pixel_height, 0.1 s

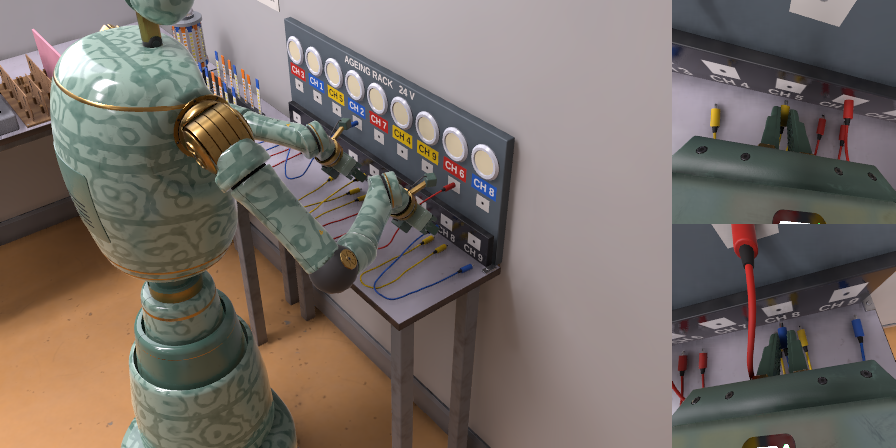R 166 1090 1413, 52 77 36, 57 0 -82, 11. L 4 1089 1644, 52 76 38, 58 1 -81, 11. Base. Camera 1149, -3 60 80, 100 5 0

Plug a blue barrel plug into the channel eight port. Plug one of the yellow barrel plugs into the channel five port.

R432225060500500500489 L361173059499500502489 B500500500
